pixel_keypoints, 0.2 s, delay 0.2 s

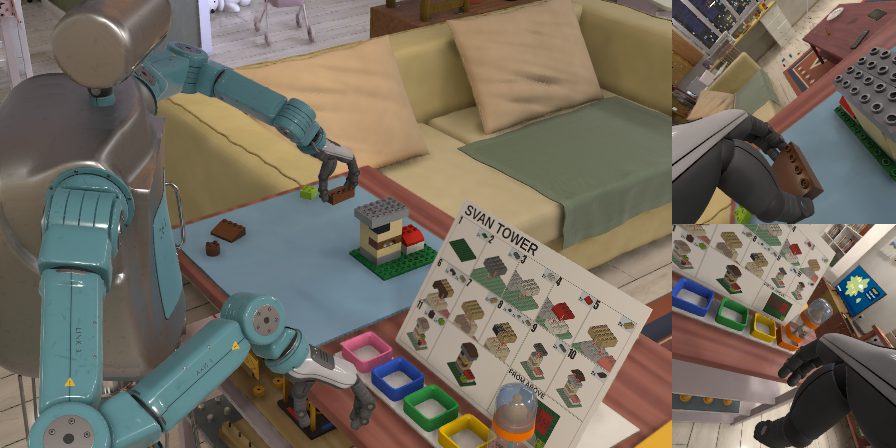R -9 282 1317, -1 87 50, 100 -4 7, 57, tips 15 10 124, 21 83 125, 4 83 125. L 3 -73 1988, 0 86 50, -74 34 -58, 58, tips 15 -11 125, 21 -83 125, 4 -84 125. Base. Camera 1852, 1 -87 -50

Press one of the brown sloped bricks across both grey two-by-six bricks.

R493689500465788500520784500t500499500i500500500m500500500 L510369490496448495522441484t502472495i499518498m500507499 B500500500
